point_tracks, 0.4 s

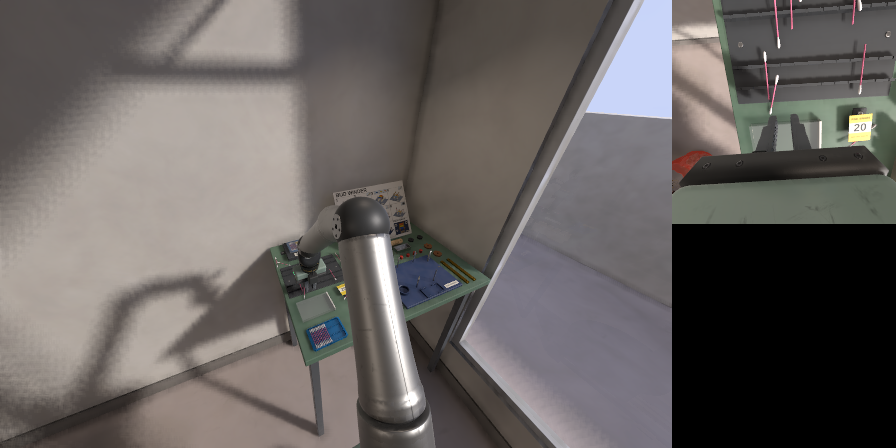R -101 243 864, -6 78 63, 90 -23 37, 18. Base. Camera 719, 0 -85 -53
0: (308.5, 265.7, 0.789)
1: (304.2, 287.7, 0.857)
2: (313.6, 284.4, 0.871)
base: (0.000, 0.000, 0.000)

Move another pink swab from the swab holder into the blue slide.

0: (300.7, 251.0, 0.857)
1: (297.0, 271.7, 0.928)
2: (305.8, 269.0, 0.942)
